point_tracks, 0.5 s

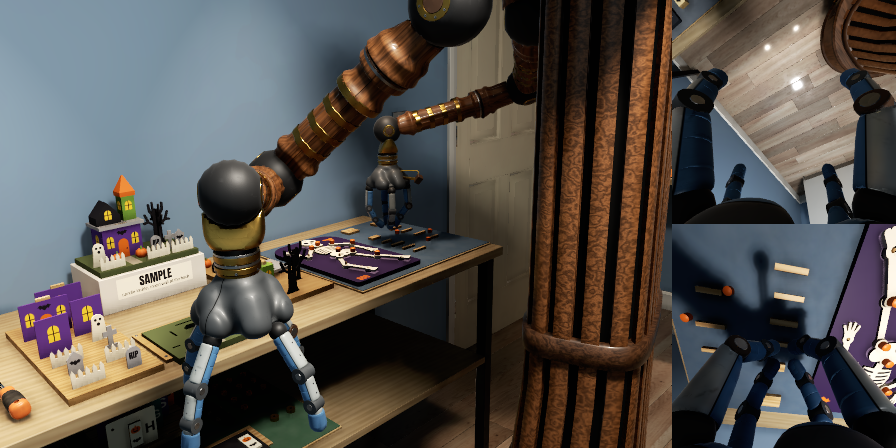R 162 -7 1863, 4 97 26, -99 6 -9, 24, tips 0 -22 179, 21 0 179, 0 22 179, -22 -1 179. L -117 234 818, 4 97 26, 53 -24 81, 195, tips 0 110 179, 110 0 179, 0 -110 179, -110 0 179. Base. Camera 559, -4 -97 -26
0: (386.9, 182.5, 1.832)
1: (394.5, 220.3, 1.865)
2: (380.5, 221.2, 1.861)
3: (0.000, -0.022, 0.179)
4: (0.021, 0.000, 0.179)
5: (0.000, 0.022, 0.179)
6: (-0.022, -0.001, 0.179)
10: (241.3, 313.5, 0.787)
11: (295.4, 361.6, 0.905)
12: (191.1, 437.9, 0.730)
13: (0.000, 0.110, 0.179)
14: (0.110, 0.000, 0.179)
15: (0.000, -0.110, 0.179)
16: (-0.110, 0.000, 0.179)
base: (0.000, 0.000, 0.000)

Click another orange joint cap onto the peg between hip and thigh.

0: (416.4, 178.3, 1.912)
1: (423.4, 215.2, 1.938)
2: (409.7, 214.9, 1.948)
4: (0.022, 0.000, 0.179)
10: (241.5, 313.4, 0.787)
11: (295.5, 361.6, 0.905)
12: (191.2, 437.6, 0.731)
